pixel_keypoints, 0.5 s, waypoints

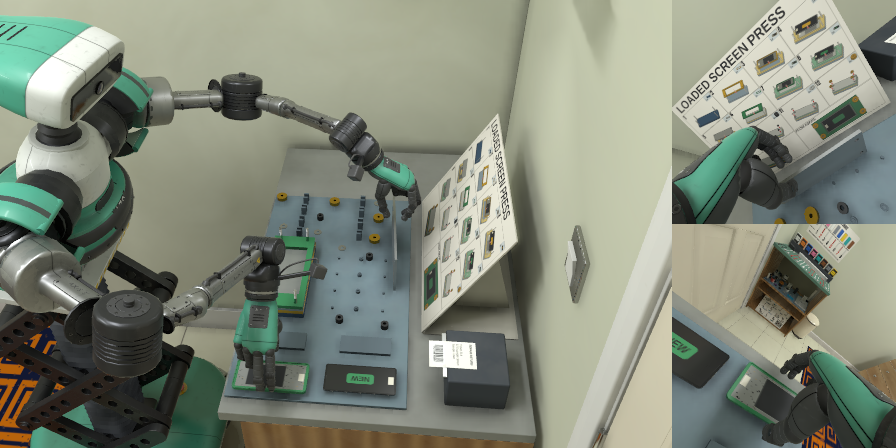R -121 263 1270, 2 75 66, -10 66 -75, 74, tips 15 2 125, 24 91 126, 6 91 125, -10 40 66, -22 39 59. L 130 -25 1484, 1 75 66, -100 -2 5, 23, tips 15 -28 125, 24 -66 126, 6 -66 126, -10 -40 66, -22 -39 60. Base. Camera 1080, -2 -75 -66

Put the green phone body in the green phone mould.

R429661514438694511431751515t500503500i500499499m500498500r501500499l501500500 L561415500551481500567482500t500500500i500501500m500500500r500500499l500500500
